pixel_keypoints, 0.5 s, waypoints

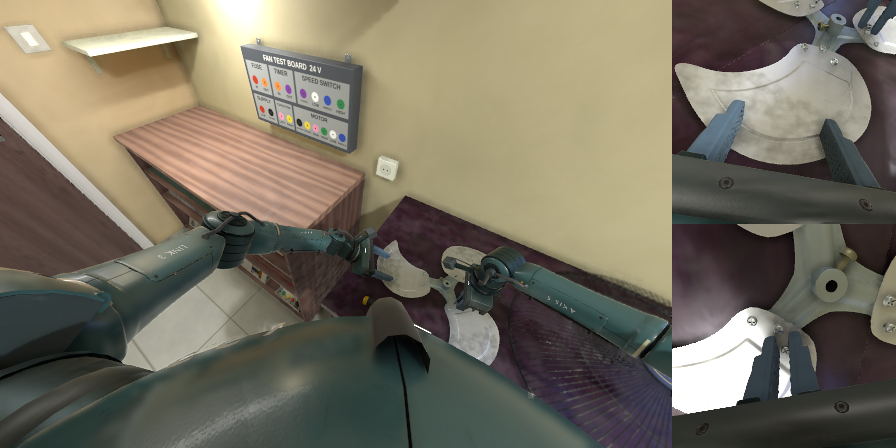R 352 223 636, 0 66 75, 41 -69 60, 11. L 161 134 719, 83 40 38, -6 75 -66, 72. Base. Head 11 49. Camera 1394, 0 -66 -75

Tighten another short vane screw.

R647589499626626499627612499 L519546513549589512546547520 B500500500 E500499
